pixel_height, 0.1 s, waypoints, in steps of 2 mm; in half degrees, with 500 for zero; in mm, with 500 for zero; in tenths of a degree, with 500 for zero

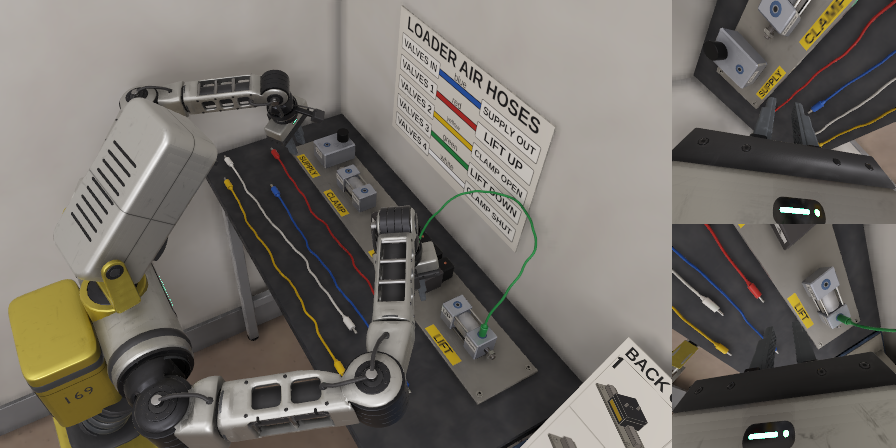R 142 944 699, 21 98 2, 97 -21 11, 24. L -102 944 1156, 16 95 25, -52 30 -80, 24. Base. Camera 1947, 0 73 69, 100 1 0

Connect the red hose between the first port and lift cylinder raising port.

R403297484473485502500 L286141483509521528500
